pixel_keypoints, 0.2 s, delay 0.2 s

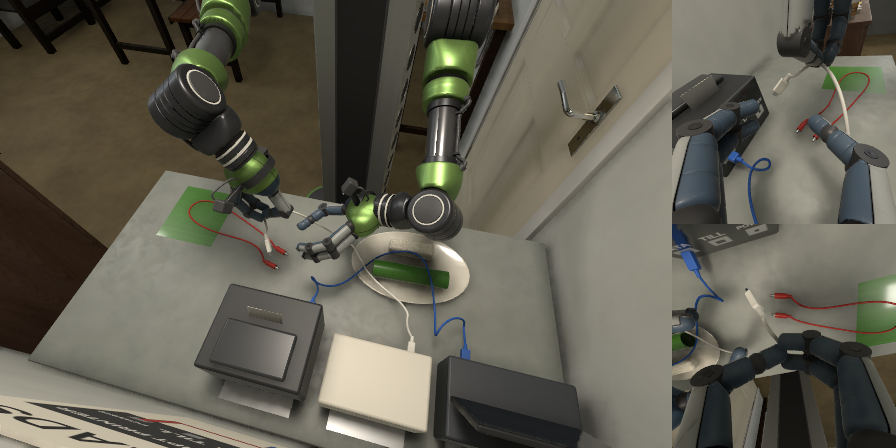R -134 -15 596, 0 56 83, -93 -31 20, 0, tips 0 -6 129, 12 3 131, -12 3 131. L -56 24 595, -92 37 14, -14 -64 75, 52, tips 0 35 145, 12 -34 147, -12 -34 147. Base. Camera 635, 0 -55 -83

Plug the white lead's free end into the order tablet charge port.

R418425490436493493427489492t500505497i500496497m500495497 L537503502475520500474542464t500499500i500500500m500501500 B500500500
